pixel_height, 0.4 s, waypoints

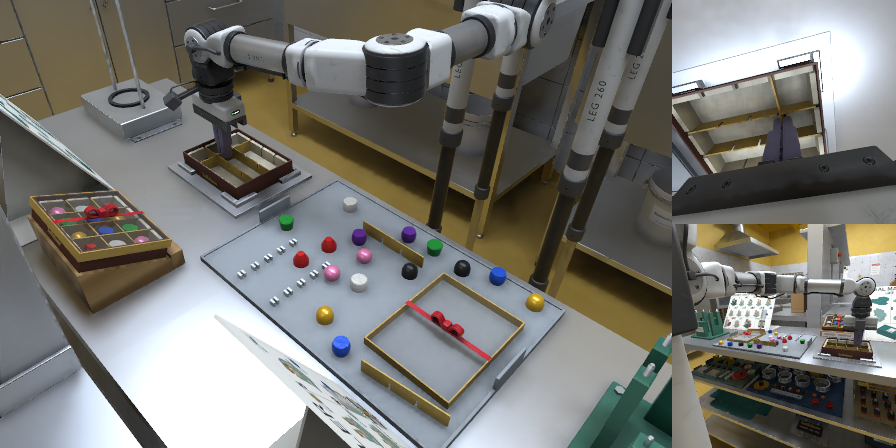R -221 566 921, 0 100 0, -71 0 70, 1. Camera 604, 0 63 77, 100 -1 0

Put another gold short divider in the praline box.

R224150037500500500513
